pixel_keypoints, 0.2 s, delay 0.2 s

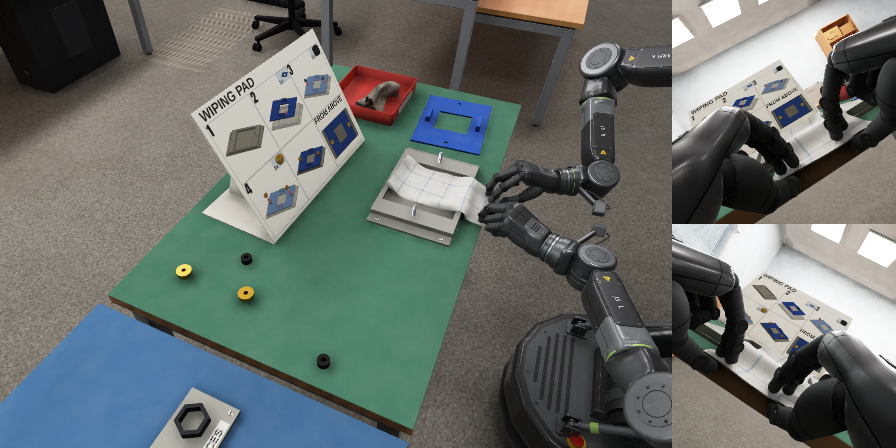R 363 -57 1068, -76 47 45, -65 -60 -46, 11, tips 15 34 125, 24 57 125, 6 64 126, -10 40 66, -21 39 60. L 331 -4 1015, -49 5 87, 51 83 24, 7, tips 15 -37 125, 24 -58 126, 6 -59 126, -10 -40 66, -22 -39 60. Base. Camera 720, 0 -71 -71

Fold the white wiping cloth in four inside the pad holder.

R709418498661464496656455500t499506501i500492500m500500500r500500501l501500500 L699490495654500494650488496t500494500i500511499m500509500r501500500l500499500 B500500500
